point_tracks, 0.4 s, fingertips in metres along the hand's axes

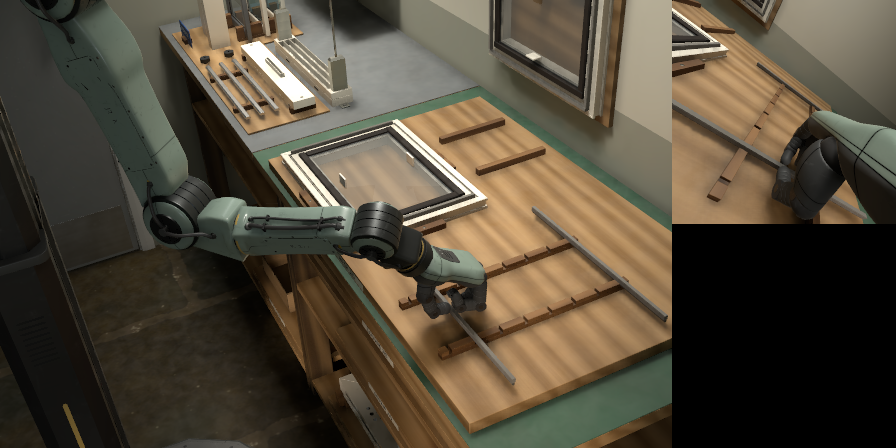R 200 149 1395, 13 80 58, 94 -29 19, 0, tips 22 42 129, 25 65 131, 8 53 89, -13 48 79. Base. Camera 979, -10 -81 -57
0: (449.5, 255.6, 1.325)
1: (447.5, 312.7, 1.393)
2: (458.3, 309.0, 1.397)
3 thumb: (0.022, 0.042, 0.129)
4 index: (0.025, 0.065, 0.131)
5 middle: (0.008, 0.053, 0.089)
6 ring: (-0.013, 0.048, 0.079)
base: (0.000, 0.000, 0.000)

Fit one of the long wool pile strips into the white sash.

0: (449.6, 252.6, 1.322)
1: (447.7, 310.0, 1.389)
2: (458.4, 306.3, 1.393)
3 thumb: (0.023, 0.049, 0.126)
4 index: (0.026, 0.061, 0.128)
5 middle: (0.008, 0.052, 0.086)
6 ring: (-0.013, 0.048, 0.075)
